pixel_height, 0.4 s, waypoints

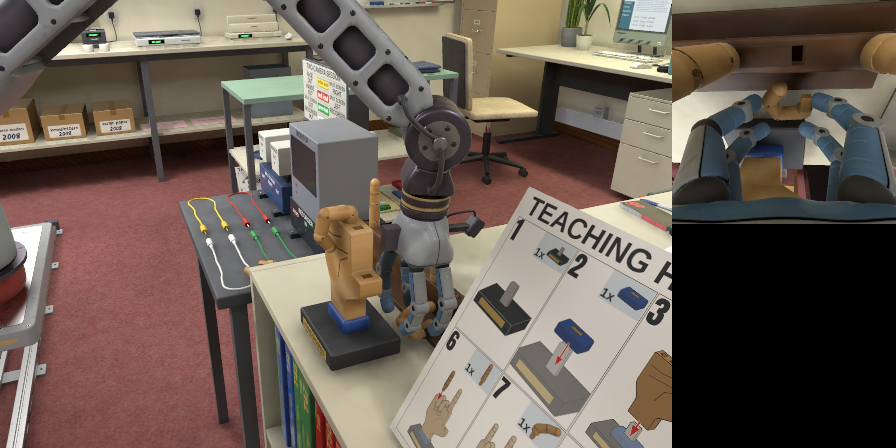R 94 418 639, -8 100 2, 36 4 -93, 52, tips 18 -31 147, 18 37 146, -18 25 146, -18 -26 146. Camera 460, -1 41 91, 100 1 0

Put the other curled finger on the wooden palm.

R408309046500500500485t500502500i500496500m500503500r500497501
